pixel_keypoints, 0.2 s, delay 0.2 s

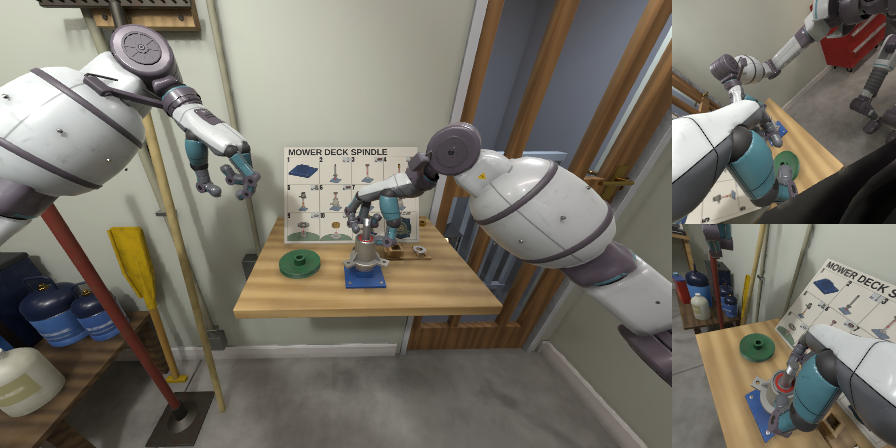R 70 34 520, -21 93 29, -64 -36 68, 30, tips 24 23 133, 24 93 135, 9 55 92. L -210 -53 446, 0 88 47, -97 -12 21, 20, tips 24 -30 133, 25 -86 135, 9 -54 92. Camera 380, 0 -88 -47

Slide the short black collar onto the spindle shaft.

R548441509541521514527510504t500500500i500500500m500500501 L388369522392462517411465517t500503500i500498500m500501500
